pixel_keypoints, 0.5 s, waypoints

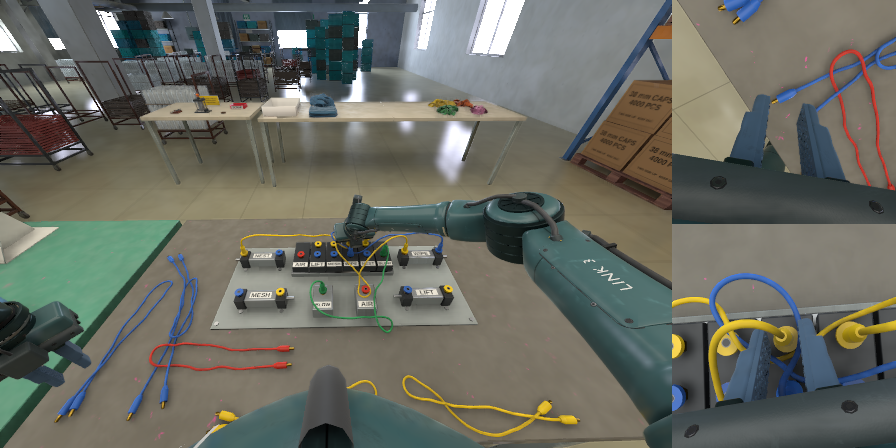R 46 50 738, -6 30 95, 99 -12 10, 24. L -457 248 383, 0 78 63, 62 -49 62, 24. Base. Head -2 39. Camera 586, 0 -78 -63

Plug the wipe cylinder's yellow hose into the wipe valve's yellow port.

R523505441506519451523515456 L170666500 B500500500 E500500
